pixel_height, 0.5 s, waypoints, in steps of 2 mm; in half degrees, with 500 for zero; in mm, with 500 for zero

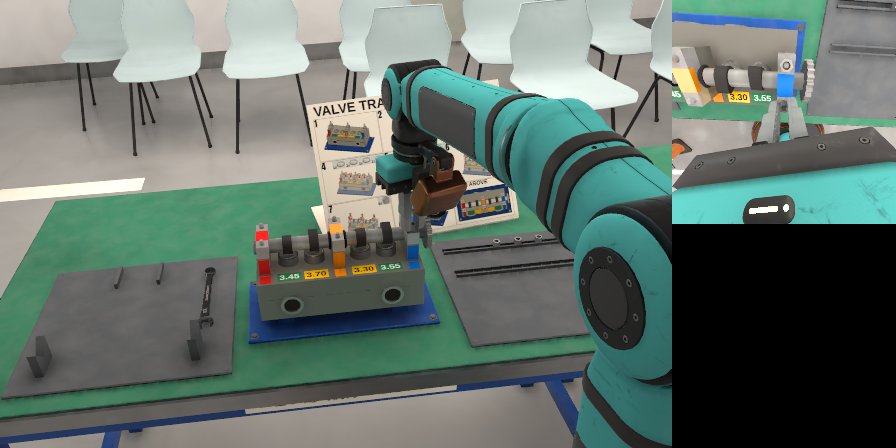R 100 541 865, 0 100 0, 93 0 38, 12. Camera 1500, -3 53 85, 100 5 0

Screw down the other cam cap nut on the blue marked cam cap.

R411220479500500500515
